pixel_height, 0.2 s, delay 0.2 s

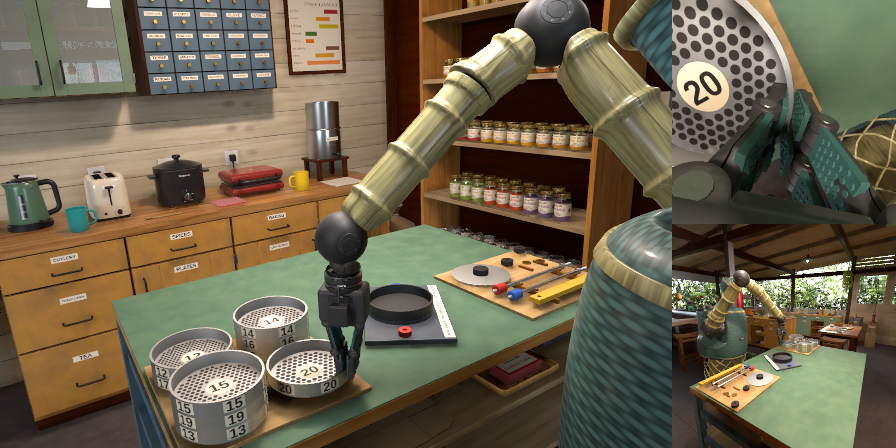R -6 475 776, 0 100 0, 97 0 -24, 6. Camera 529, -2 27 96, 100 6 0

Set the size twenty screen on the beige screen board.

R348365047500500501494
